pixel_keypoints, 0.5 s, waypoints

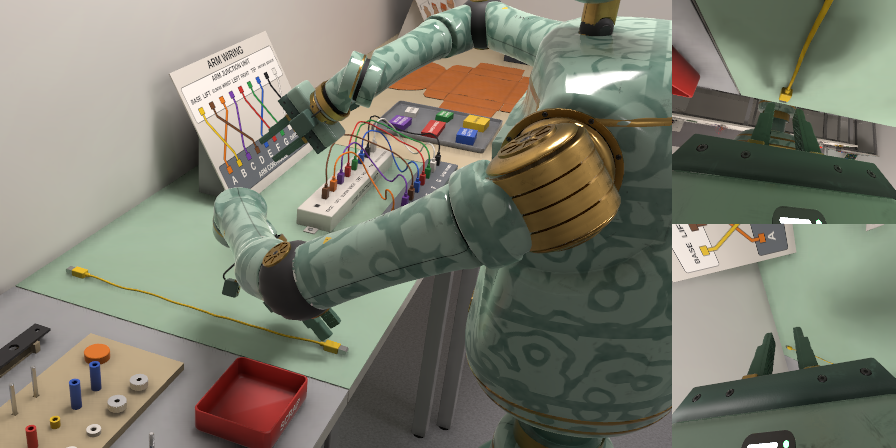R -108 -135 1401, -71 46 53, 60 79 12, 27. L -13 153 1220, 62 78 12, 35 -41 84, 27. Base. Camera 729, 7 -89 -45

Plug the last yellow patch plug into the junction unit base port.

R486328500 L441579510495659509483682509 B500501500
